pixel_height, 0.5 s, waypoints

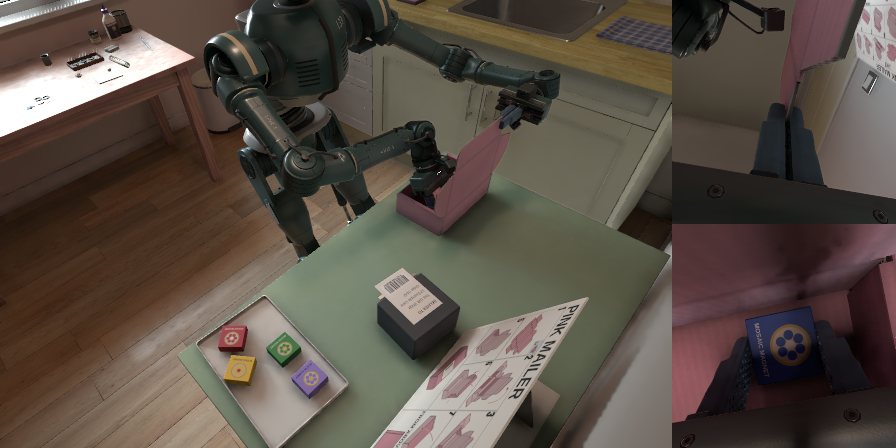R 221 761 783, 32 89 -33, -70 -1 -71, 49. L 339 550 843, -71 1 -70, 70 2 -71, 2. Base. Camera 783, -5 71 70, 100 7 0

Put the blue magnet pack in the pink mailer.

R442209021500500500498 L497120232482500482499 B500500500
